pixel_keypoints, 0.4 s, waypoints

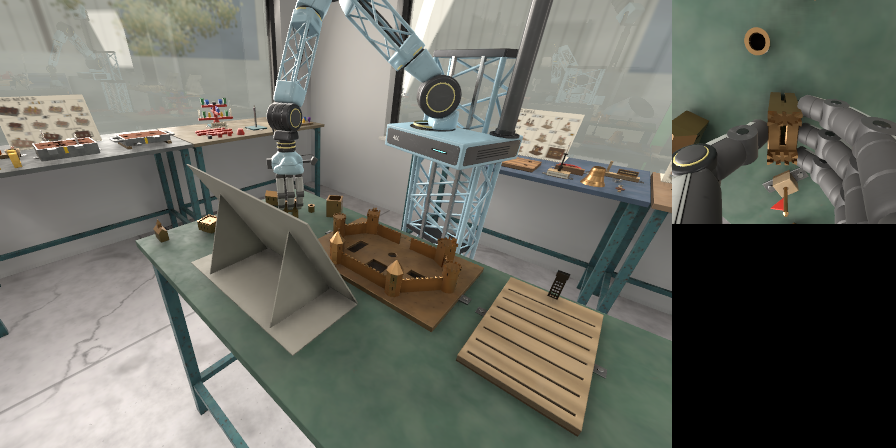R -162 -77 1045, -2 90 43, 28 42 -87, 24, tips 0 -26 176, 30 22 178, 0 22 178, -30 21 178. Base. Camera 483, 3 -88 -47

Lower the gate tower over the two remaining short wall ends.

R455400476456451472456455484t500525490i500486495m500487496r500487495 B500500500
